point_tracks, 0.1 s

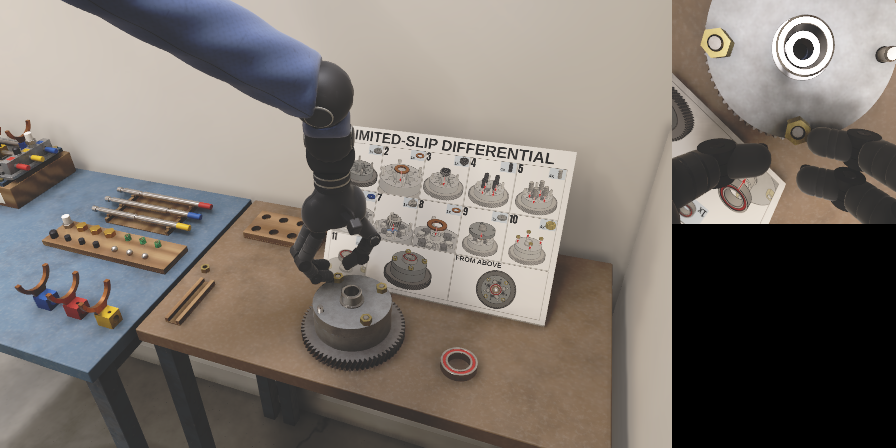R 4 82 1011, 5 82 58, -92 27 -29, 21, tips 0 -21 158, 15 26 161, -15 20 160. Base. Camera 1524, -6 -82 -57
0: (333.6, 213.7, 0.942)
1: (347.8, 265.6, 1.017)
2: (326.7, 272.2, 1.005)
3: (0.000, -0.021, 0.158)
4: (0.015, 0.026, 0.161)
5: (-0.015, 0.020, 0.160)
base: (0.000, 0.000, 0.000)

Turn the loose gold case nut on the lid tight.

0: (324.8, 219.1, 0.933)
1: (339.5, 271.1, 1.008)
2: (319.1, 277.5, 0.997)
4: (0.015, 0.018, 0.159)
